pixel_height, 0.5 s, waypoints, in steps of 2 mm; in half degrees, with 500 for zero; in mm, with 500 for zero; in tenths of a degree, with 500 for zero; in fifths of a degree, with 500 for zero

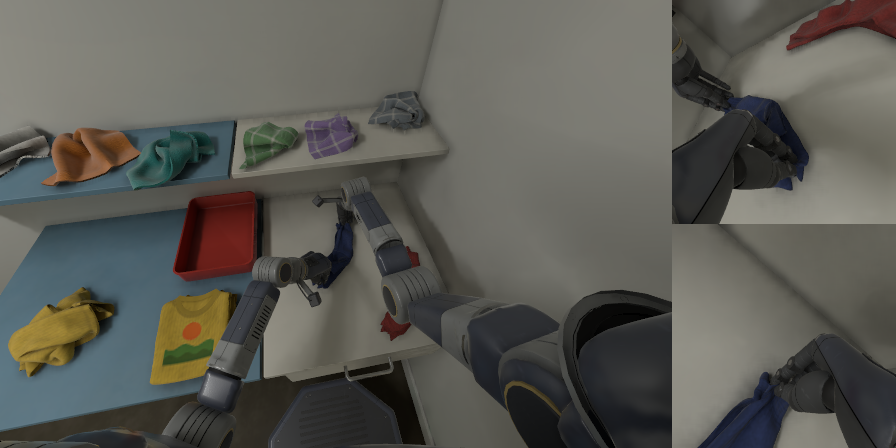R 24 702 552, 3 99 -17, -17 17 97, 0, tips 15 47 123, 23 55 127, 2 48 126, -12 47 121, -27 49 109. L -47 714 337, 1 100 2, -69 2 -72, 0, tips 15 -41 126, 22 -52 126, 5 -51 126, -13 -47 122, -27 -49 109. Base. Head -10 52. Camera 1490, 0 79 61, 100 0 0

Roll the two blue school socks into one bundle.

R342221394t507537476i495473487m504488493r500500500l500501500 L321277393499500500500t506455474i496527486m500515492r500500500l500499500 B500500500
